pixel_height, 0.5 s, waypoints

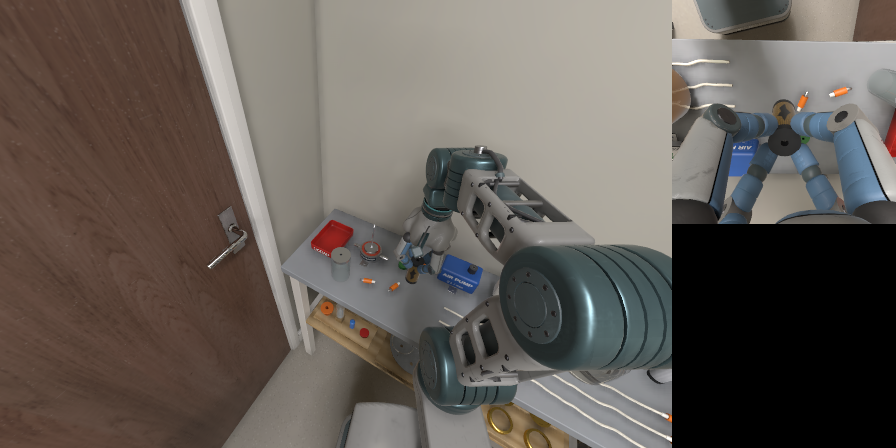R 198 519 393, 0 100 1, -24 -1 97, 26, tips 0 -22 157, 22 0 158, 0 23 157, -22 0 158. Base. Camera 723, 0 71 71, 100 0 0

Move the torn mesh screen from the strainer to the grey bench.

R409284099500500500486t500508496i484500493m500485493r516500492 B500500500
